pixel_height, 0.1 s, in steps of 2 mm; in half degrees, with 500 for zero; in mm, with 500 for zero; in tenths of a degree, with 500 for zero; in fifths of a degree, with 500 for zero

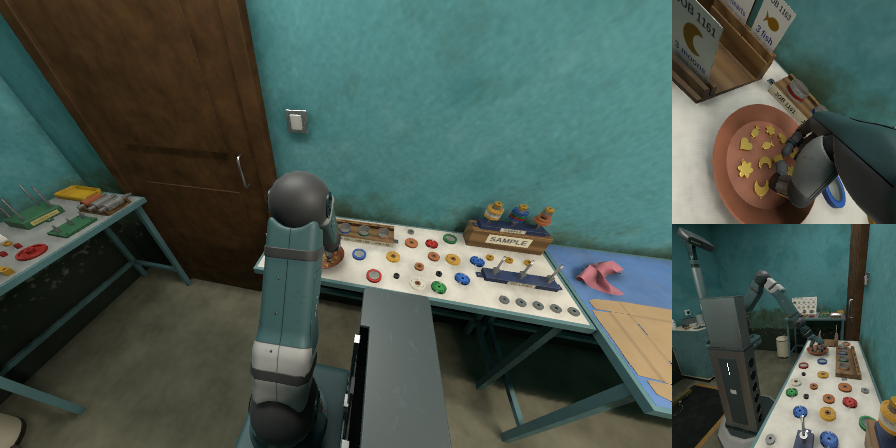R -22 690 632, 0 100 0, 15 0 99, 3, tips 17 33 106, 18 59 108, 6 43 67. Base. Head -79 39. Camera 1497, 0 63 77, 100 0 0

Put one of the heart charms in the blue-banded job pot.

R330252413500500500497t500502500i500498499m500500500 B500500500 E500500
